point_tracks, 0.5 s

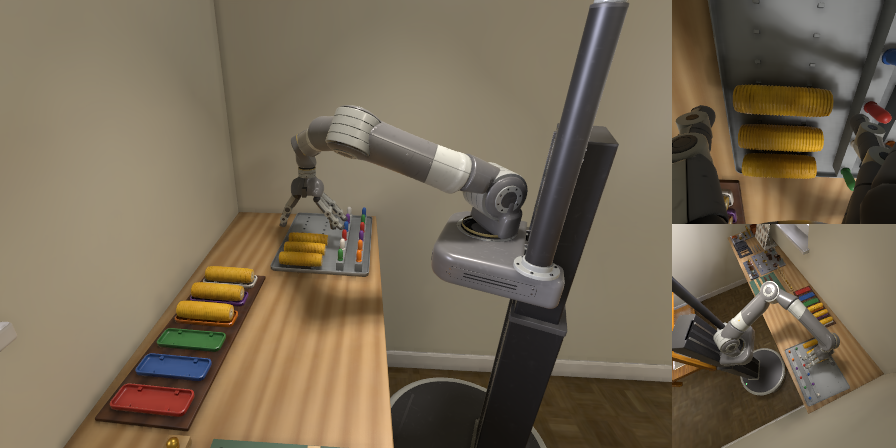R -98 -4 1322, -1 90 43, 99 5 -10, 152, tips 0 -91 176, 30 124 157, 0 89 178, -30 119 162. Base. Camera 660, 1 -90 -43
0: (306.6, 190.0, 1.270)
1: (283.7, 220.5, 1.330)
2: (331.6, 223.1, 1.314)
3: (0.000, -0.091, 0.176)
4: (0.030, 0.124, 0.157)
5: (0.000, 0.089, 0.178)
6: (-0.030, 0.119, 0.162)
base: (0.000, 0.000, 0.000)

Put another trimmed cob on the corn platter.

0: (306.7, 196.2, 1.280)
1: (283.9, 226.2, 1.340)
2: (331.5, 228.9, 1.323)
5: (0.000, 0.088, 0.179)
6: (-0.030, 0.124, 0.156)
